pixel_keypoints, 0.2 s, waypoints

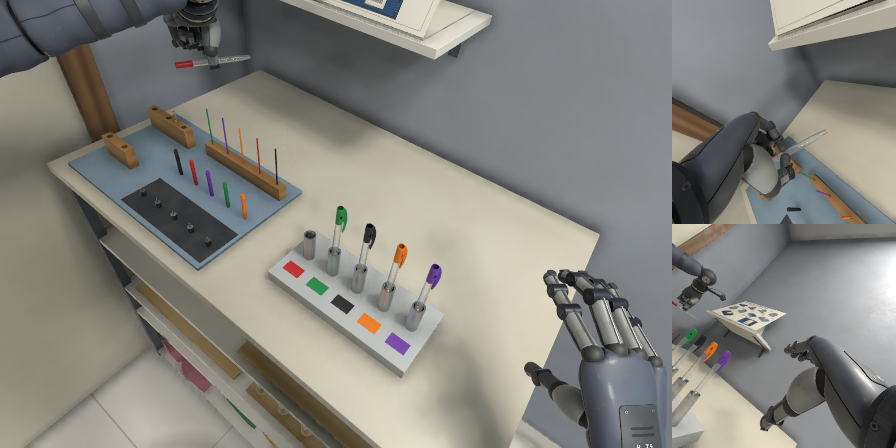R 227 112 434, -10 -37 92, 4 -93 -37, 96, tips 15 -12 123, 21 106 124, 4 106 125, -13 107 122, -28 104 102. L -228 -289 727, -8 60 79, 45 73 -51, 0, tips 19 -36 106, 19 -54 108, 7 -45 64, -10 -42 58, -22 -41 52. Base. Camera 553, 8 -68 -72

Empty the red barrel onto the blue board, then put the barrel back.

R793789500t500500500i500500500r500500500l500500500 L370158478379268480377256484t501496498i501504498m500501501r500500500l500501500 B500500500
